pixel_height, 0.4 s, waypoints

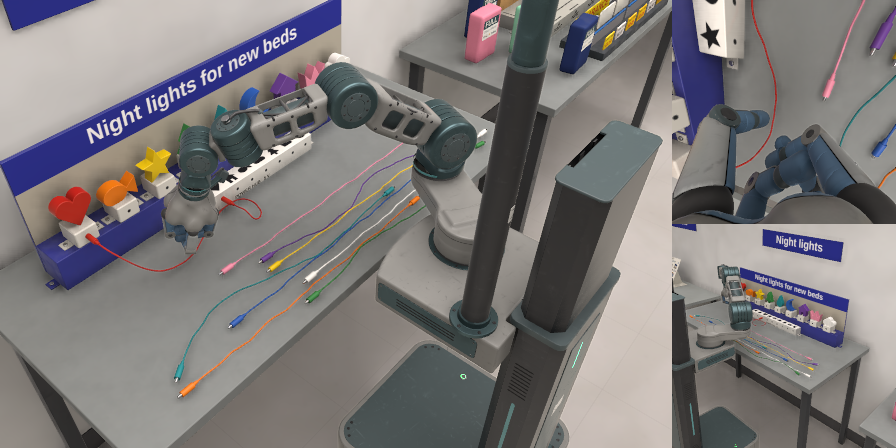R -316 957 993, -25 96 8, 25 14 -96, 18, tips 0 -39 158, -16 0 127, 0 -2 144, 22 0 96. Base. Camera 1056, 0 67 74, 100 0 0

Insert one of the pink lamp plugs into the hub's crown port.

R225250066530453509485t500500500i499500500m500491492r501500502
